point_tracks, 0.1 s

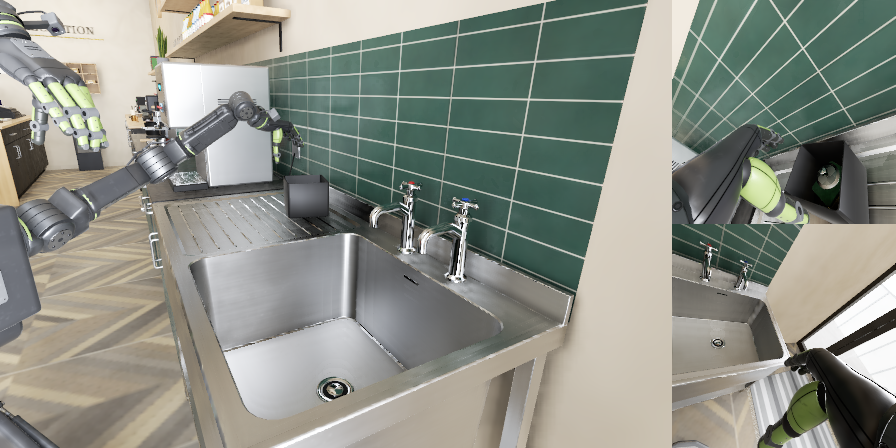R -400 -127 569, -2 95 32, 96 11 -27, 96, tips 15 -12 123, 21 106 124, 4 106 125, -13 107 122, -28 104 102. L -152 -236 1245, 20 79 58, -59 57 -57, 96, tips 15 9 124, 21 -104 125, 4 -104 126, -13 -105 122, -27 -99 105. Camera 677, 1 -95 -32
0: (48.4, 49.8, 0.530)
1: (37.4, 136.0, 0.584)
2: (97.4, 139.7, 0.553)
3: (0.015, -0.012, 0.123)
4: (0.021, 0.106, 0.124)
5: (0.004, 0.106, 0.125)
6: (-0.013, 0.107, 0.122)
7: (-0.028, 0.104, 0.102)
10: (277.8, 115.6, 1.175)
11: (276.2, 159.1, 1.212)
12: (299.7, 142.6, 1.278)
13: (0.015, 0.009, 0.124)
14: (0.021, -0.104, 0.125)
15: (0.004, -0.104, 0.126)
16: (-0.013, -0.105, 0.122)
17: (-0.027, -0.099, 0.105)

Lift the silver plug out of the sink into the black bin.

0: (48.3, 49.8, 0.530)
1: (37.4, 136.0, 0.584)
2: (97.4, 139.7, 0.553)
10: (267.1, 107.6, 1.145)
11: (265.5, 152.5, 1.181)
12: (290.2, 136.1, 1.248)
13: (0.015, 0.012, 0.123)
14: (0.021, -0.106, 0.125)
15: (0.004, -0.107, 0.125)
16: (-0.012, -0.107, 0.122)
17: (-0.028, -0.105, 0.102)
